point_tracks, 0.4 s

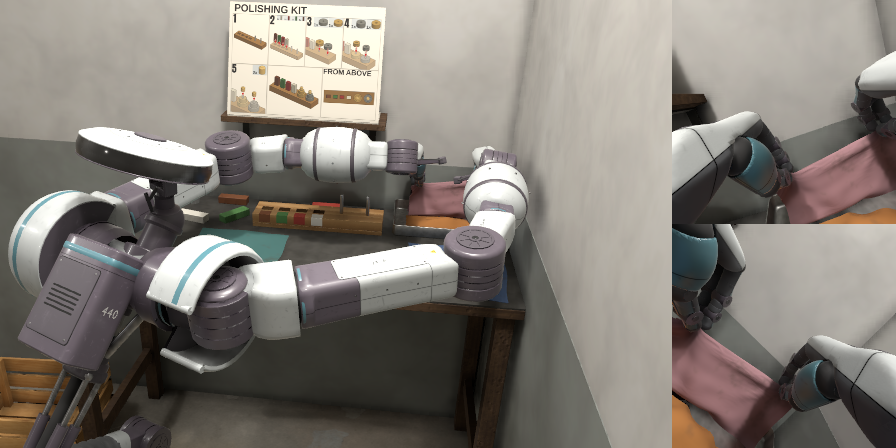R 426 -122 1818, 21 52 83, 0 -85 53, 0, tips 23 66 149, 29 83 153, 6 75 154. L 242 -130 1838, 24 60 76, 0 78 -62, 0, tips 21 -49 153, 29 -64 154, 6 -60 154. Base. Camera 1582, 3 -90 -43
0: (482.3, 155.3, 1.719)
1: (483.4, 183.6, 1.813)
2: (482.6, 178.0, 1.823)
3: (0.023, 0.066, 0.149)
4: (0.029, 0.083, 0.153)
5: (0.006, 0.075, 0.154)
10: (411.9, 150.0, 1.747)
11: (418.5, 181.0, 1.832)
12: (417.9, 175.9, 1.845)
13: (0.021, -0.049, 0.153)
14: (0.029, -0.064, 0.154)
15: (0.006, -0.060, 0.154)
base: (0.000, 0.000, 0.000)

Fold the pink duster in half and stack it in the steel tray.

0: (482.4, 155.9, 1.717)
1: (483.5, 184.2, 1.811)
2: (482.7, 178.6, 1.822)
3: (0.023, 0.075, 0.145)
4: (0.029, 0.076, 0.151)
5: (0.006, 0.070, 0.152)
10: (412.0, 150.2, 1.745)
11: (418.6, 181.2, 1.830)
12: (418.0, 176.1, 1.843)
13: (0.023, -0.070, 0.145)
14: (0.029, -0.051, 0.149)
15: (0.007, -0.055, 0.151)
